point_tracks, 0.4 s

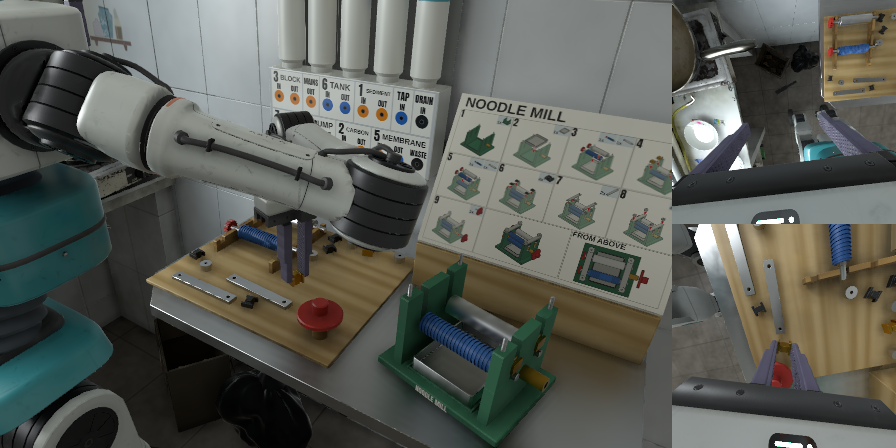R -74 85 864, -3 88 47, 79 -26 55, 24. L -528 -315 920, -2 88 47, 87 25 -42, 128. Base. Camera 578, 2 -88 -47
0: (293.5, 210.9, 0.807)
1: (283.6, 274.3, 0.852)
2: (304.2, 266.4, 0.876)
10: (44.3, -9.8, 0.863)
11: (86.0, 63.7, 0.889)
12: (37.3, 55.5, 0.951)
base: (0.000, 0.000, 0.000)

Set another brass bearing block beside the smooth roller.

0: (345.3, 189.8, 0.774)
1: (336.9, 253.1, 0.830)
2: (348.5, 252.4, 0.833)
10: (44.1, -9.9, 0.862)
11: (85.9, 63.6, 0.888)
12: (37.2, 55.5, 0.950)
